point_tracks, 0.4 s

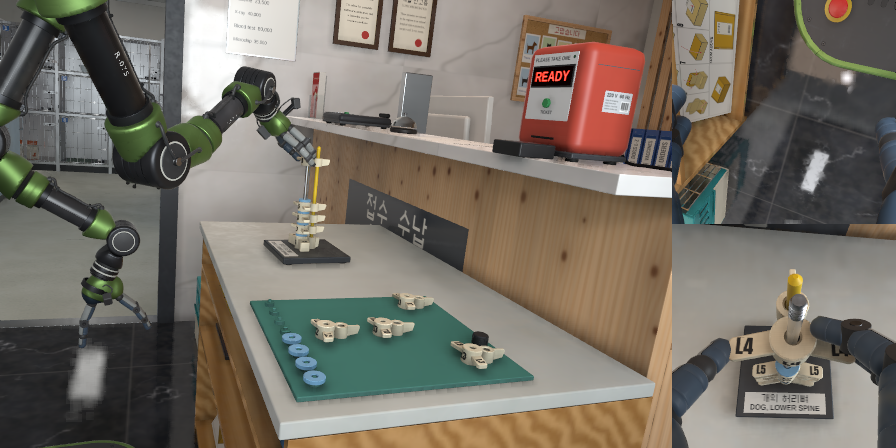R -81 -169 1351, 60 67 44, 47 15 -87, 68, tips 0 -45 145, 12 26 145, -12 54 146. L -534 260 1293, 13 94 31, -89 24 -38, 126, tips 0 75 145, 12 -74 147, -12 -74 147. Base. Camera 1118, 9 -97 -21
0: (272.2, 120.2, 1.298)
1: (295.8, 155.5, 1.389)
2: (310.5, 156.8, 1.313)
3: (0.000, -0.045, 0.145)
4: (0.012, 0.026, 0.145)
5: (-0.012, 0.054, 0.146)
10: (101.1, 285.7, 1.256)
11: (81.7, 340.6, 1.265)
12: (145.1, 321.2, 1.320)
13: (0.000, 0.075, 0.145)
14: (0.012, -0.074, 0.147)
15: (-0.012, -0.074, 0.147)
base: (0.000, 0.000, 0.000)

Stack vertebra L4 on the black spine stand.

0: (269.7, 152.6, 1.314)
1: (294.4, 185.6, 1.398)
2: (306.3, 188.2, 1.335)
3: (0.000, -0.014, 0.138)
4: (0.012, 0.011, 0.140)
5: (-0.012, 0.018, 0.142)
10: (101.1, 285.7, 1.256)
11: (81.7, 340.6, 1.265)
12: (145.2, 321.3, 1.320)
